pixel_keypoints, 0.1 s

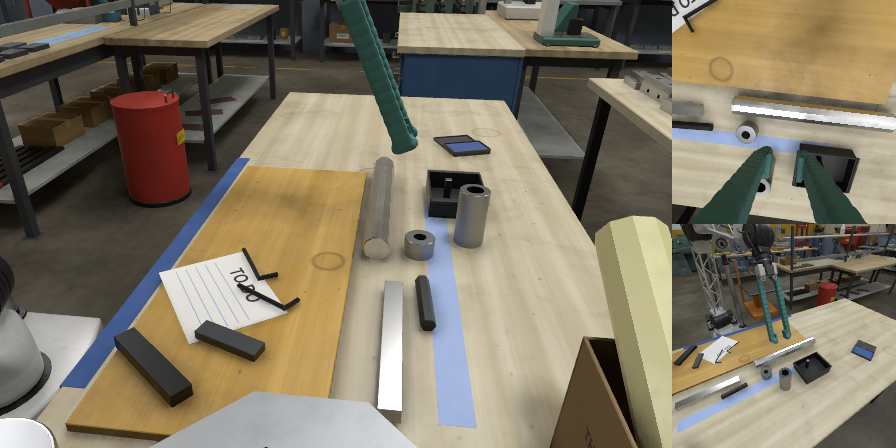R 125 -169 977, 39 84 38, 12 -46 88, 40. Camera 1379, 1 -88 -48

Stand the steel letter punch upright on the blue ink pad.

R552290549578379551577366542
